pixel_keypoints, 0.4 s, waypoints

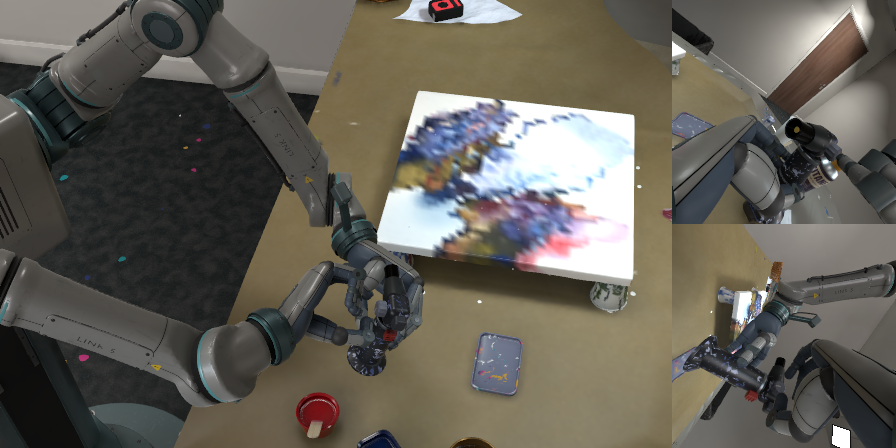R 49 103 1029, 95 16 26, -1 -84 54, 8, tips 17 28 104, 18 67 105, 6 37 87, -8 31 78, -18 32 70. L 68 139 1089, -15 83 -54, -98 -20 -4, 28, tips 15 -15 123, 21 -59 122, 3 -57 123, -13 -54 120, -28 -54 107. Camera 1831, -4 -69 -72

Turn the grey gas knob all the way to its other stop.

R456606503551644501550608504t500500500i499500500m500500499r500500500l500500500 L562541501539655501564662500t503457483i500515495m502522487r501505498l500500500
